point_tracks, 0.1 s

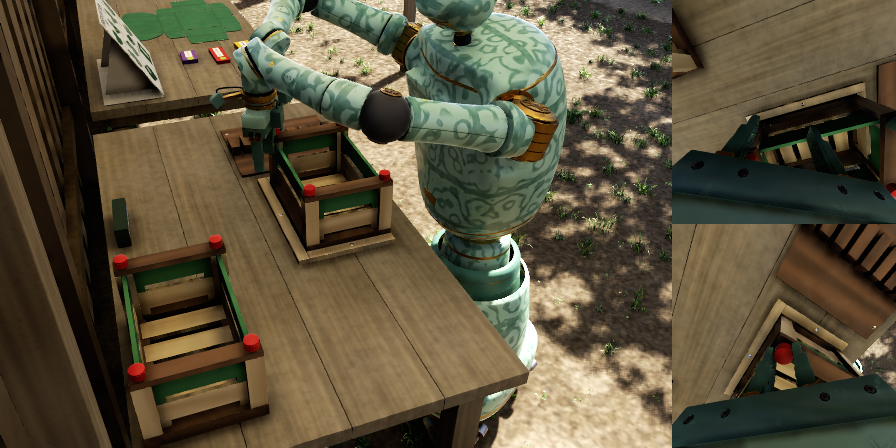R -146 -227 1520, 0 81 59, 42 -53 74, 23. L -151 -142 1344, 1 81 59, 17 -58 80, 66. Base. Camera 869, 0 -81 -59
0: (271.0, 80.4, 1.450)
1: (269.5, 131.6, 1.504)
2: (278.3, 124.1, 1.536)
10: (259.0, 103.5, 1.274)
11: (268.6, 145.9, 1.379)
12: (257.8, 166.2, 1.310)
base: (0.000, 0.000, 0.000)

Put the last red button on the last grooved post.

0: (270.7, 81.5, 1.451)
1: (271.7, 130.6, 1.514)
2: (275.8, 127.1, 1.529)
10: (259.0, 103.4, 1.274)
11: (268.6, 145.9, 1.379)
12: (257.8, 166.1, 1.310)
base: (0.000, 0.000, 0.001)
